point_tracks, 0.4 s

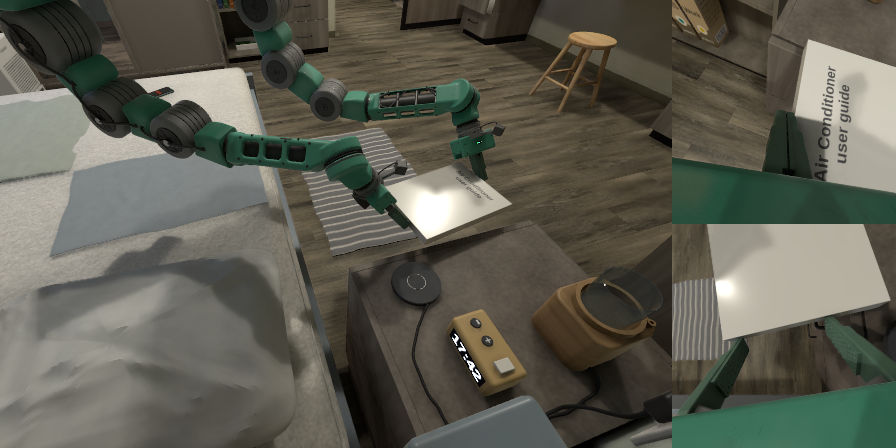R 142 -38 807, 53 37 77, 44 66 -61, 104. L 415 -115 893, 31 94 12, -89 34 -30, 0. Base. Camera 681, -1 -68 -73
0: (369.9, 186.7, 0.715)
1: (378.2, 193.4, 0.845)
2: (404.8, 224.1, 0.769)
10: (471.0, 140.8, 0.879)
11: (479.5, 183.3, 0.891)
12: (484.9, 181.2, 0.896)
base: (0.000, 0.000, 0.000)

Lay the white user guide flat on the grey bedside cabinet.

0: (372.4, 183.9, 0.716)
1: (381.8, 190.0, 0.845)
2: (408.6, 220.3, 0.768)
10: (469.3, 142.1, 0.878)
11: (477.2, 184.8, 0.888)
12: (482.6, 182.8, 0.894)
base: (0.091, -0.016, 0.002)
